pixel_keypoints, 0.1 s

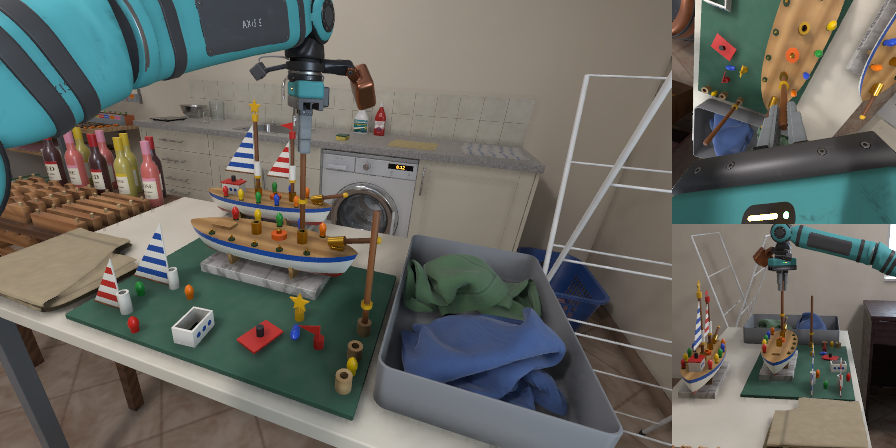R -65 -156 643, -6 92 40, -30 -40 87, 11. Base. Camera 443, 5 -92 -40

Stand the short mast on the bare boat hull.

R469287500469385508466383493
